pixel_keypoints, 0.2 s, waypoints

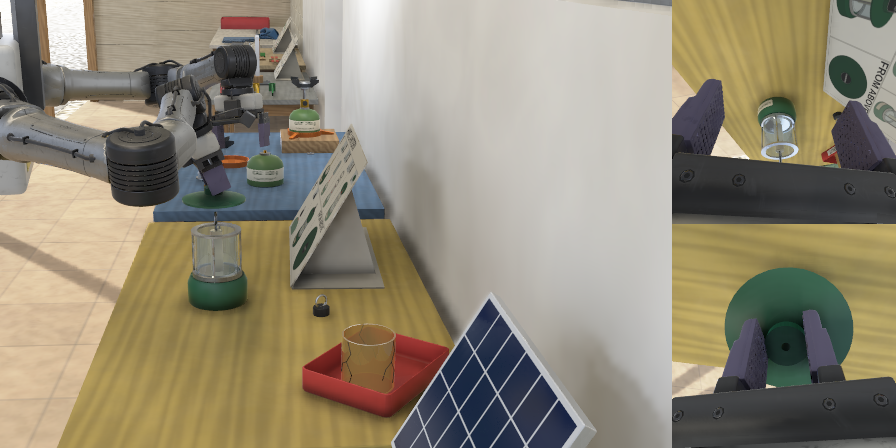R -225 -78 1659, 33 86 39, 35 28 -90, 33. L -207 -180 1924, 7 99 15, 96 -2 -27, 94. Base. Camera 643, 1 -96 -29

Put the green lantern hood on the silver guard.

R357360501380442497385450503 L401294500430375500382378500 B500500500
